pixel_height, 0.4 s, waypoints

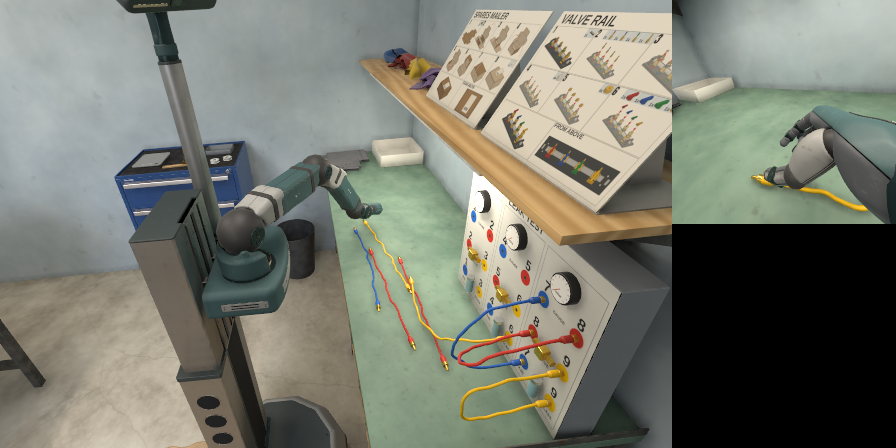R 104 821 1446, -19 65 74, 97 0 25, 24, tips 15 19 125, 15 75 125, 6 43 74. Base. Camera 909, -3 52 86, 100 6 0

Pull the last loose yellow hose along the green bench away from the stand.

R370217061483494496502t500498500i500501500m500500500 B500500500
